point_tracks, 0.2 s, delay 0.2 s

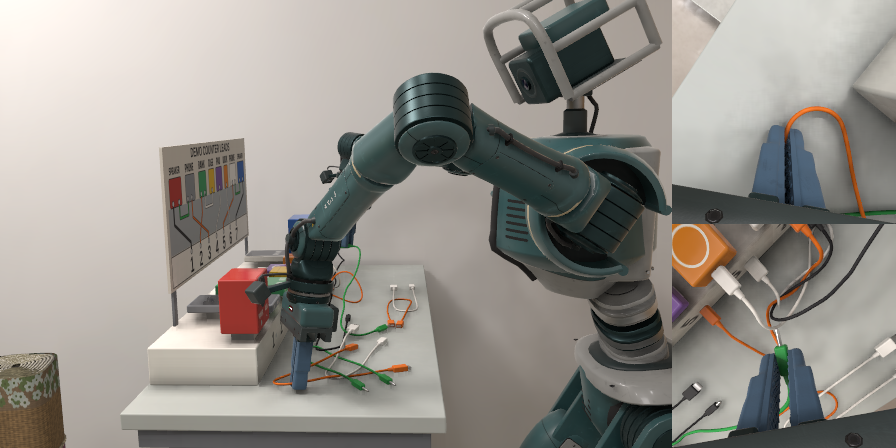R 23 38 1575, -9 98 17, 56 -9 82, 9. L -55 230 1048, -12 99 10, -32 -13 94, 3. Base. Camera 392, -3 -99 -14
0: (350.4, 186.5, 1.555)
1: (341.6, 240.7, 1.563)
2: (348.8, 239.3, 1.587)
10: (307.0, 299.1, 1.037)
11: (295.6, 376.1, 1.059)
12: (299.8, 381.2, 1.038)
base: (0.000, 0.000, 0.000)

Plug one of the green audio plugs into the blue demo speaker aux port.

0: (342.9, 182.6, 1.659)
1: (336.8, 233.6, 1.668)
2: (339.3, 232.4, 1.687)
10: (306.9, 298.8, 1.037)
11: (295.8, 376.0, 1.058)
12: (299.5, 380.6, 1.039)
